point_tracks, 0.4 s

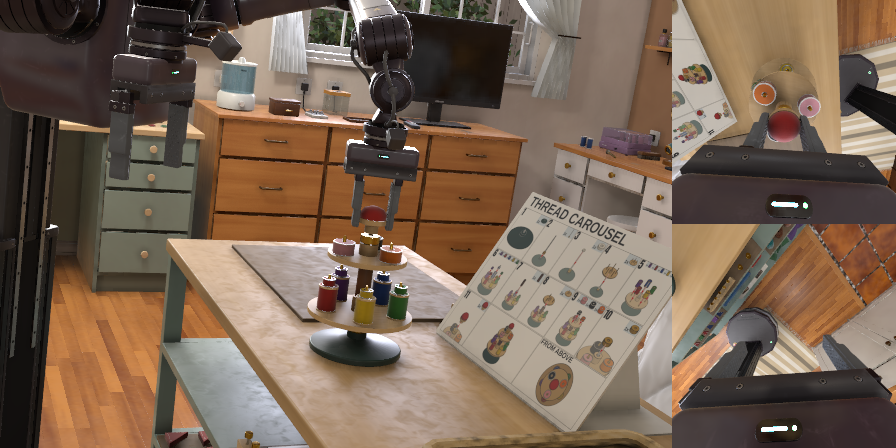R -216 -71 1119, -13 97 22, -33 17 -93, 110. L 58 -6 1543, -13 97 22, -99 -12 -8, 42. Base. Camera 542, 13 -97 -22
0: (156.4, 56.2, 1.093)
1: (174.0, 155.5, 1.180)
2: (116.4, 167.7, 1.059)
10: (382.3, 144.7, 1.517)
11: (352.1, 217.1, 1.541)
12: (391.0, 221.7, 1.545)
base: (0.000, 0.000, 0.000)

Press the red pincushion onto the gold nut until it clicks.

0: (155.8, 56.3, 1.093)
1: (173.6, 155.5, 1.180)
2: (115.9, 167.9, 1.059)
10: (381.7, 143.0, 1.516)
11: (348.5, 215.2, 1.540)
12: (394.4, 220.3, 1.546)
